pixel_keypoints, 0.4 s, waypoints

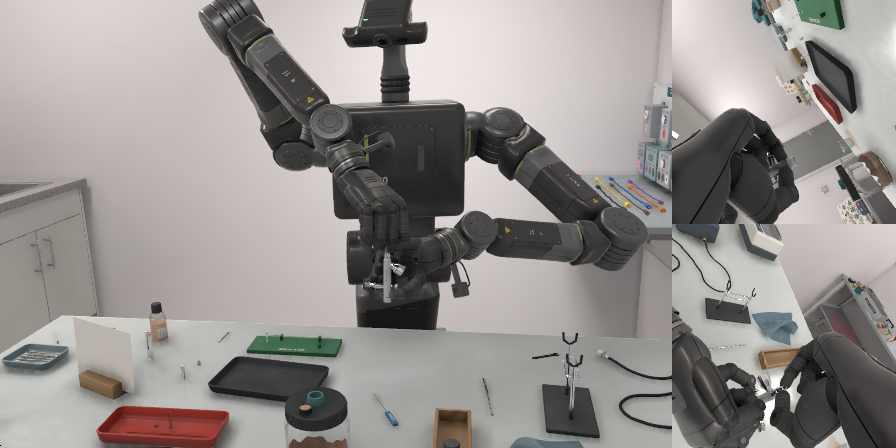R 80 48 971, 6 98 20, 59 12 -80, 0, tips 18 36 106, 19 54 108, 7 44 68, -10 41 60, -21 40 55. L 77 114 982, -36 44 -82, 92 5 -38, 0, tips 18 -35 106, 19 -55 108, 7 -45 62, -11 -43 55, -23 -42 51. Base. Camera 502, -4 -97 -24

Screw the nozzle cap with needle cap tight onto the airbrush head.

R545432502545541504550546496t500502499i500499498m500500500r500499501l500500501 L567549500553606500541604500t502480489i505521483m500500499r501500500l501500499 B500500501
